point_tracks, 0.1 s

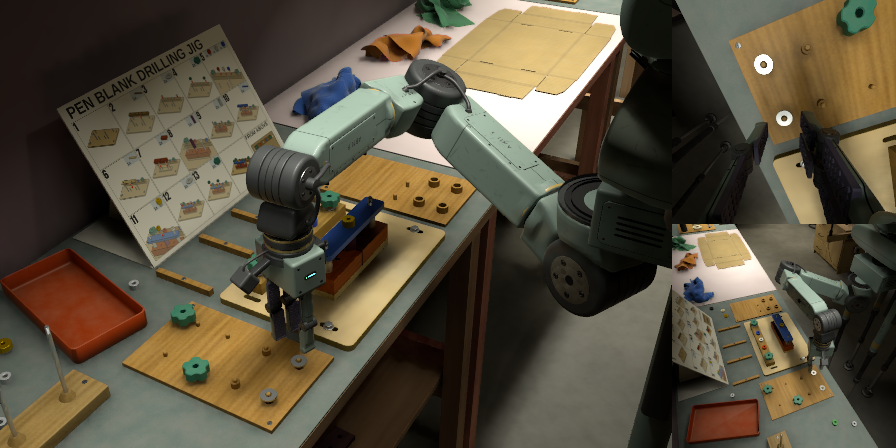R -55 147 1117, 4 83 56, -63 -41 66, 35. Base. Camera 1668, -3 -83 -56
0: (289.4, 259.9, 1.050)
1: (307.5, 340.5, 1.099)
2: (283.4, 320.4, 1.135)
base: (0.000, 0.000, 0.000)

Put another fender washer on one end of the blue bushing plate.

0: (290.7, 271.5, 1.060)
1: (308.7, 350.8, 1.109)
2: (284.7, 330.5, 1.145)
